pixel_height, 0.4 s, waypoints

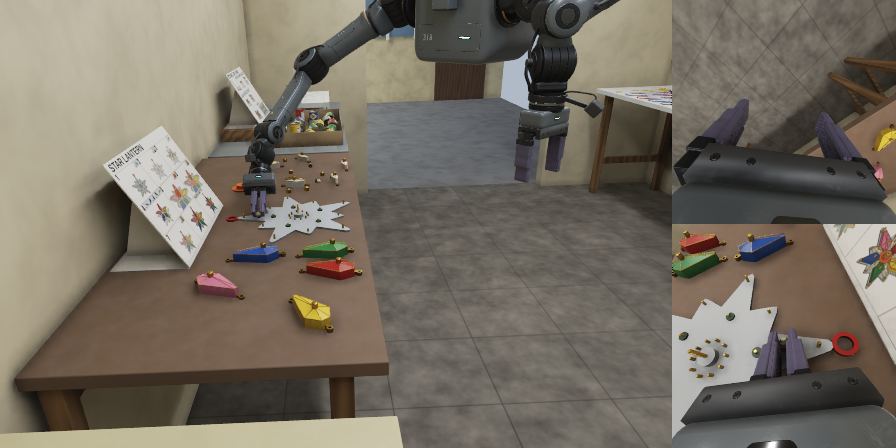R -248 519 1337, 2 60 -80, -100 0 -2, 13. L 399 301 953, 0 100 0, -81 0 -59, 94. Base. Camera 545, -1 39 92, 100 4 0

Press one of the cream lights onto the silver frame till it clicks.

R257210027500500500515 L537169244 B500500500
